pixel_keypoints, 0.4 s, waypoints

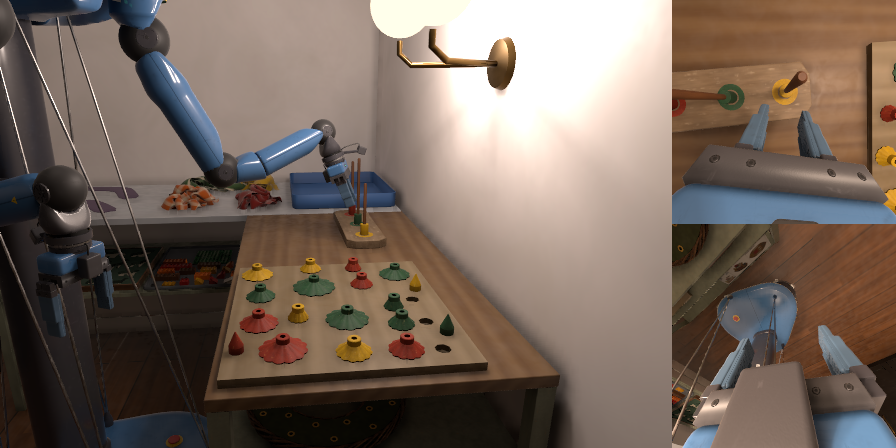R -441 157 802, -1 96 29, -31 27 -91, 94. L 45 -71 1418, 37 90 22, -14 29 -95, 42. Base. Camera 1276, 1 -96 -29

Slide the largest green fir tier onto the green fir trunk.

R236536500 L481445498510488500509479500 B500500500
